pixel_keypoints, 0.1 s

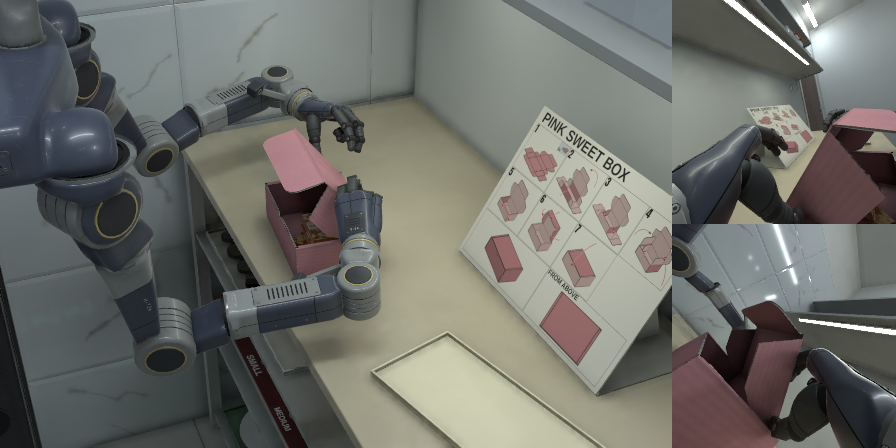R 39 -19 1651, 21 -6 98, -22 -98 -2, 56, tips 10 13 124, 24 84 125, 7 84 125, -10 40 66, -22 39 59. L 4 -131 1808, 25 93 -28, -70 38 60, 78, tips 9 5 123, 24 -88 126, 6 -88 126, -10 -40 66, -21 -39 59. Base. Camera 984, 0 -84 -54

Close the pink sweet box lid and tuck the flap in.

R508492502527526502516446502t500481499i501500500m500500500r500500500l500500500 L470312497471411496504379497t505492501i500500500m500500500r500500499l500500500 B500500500
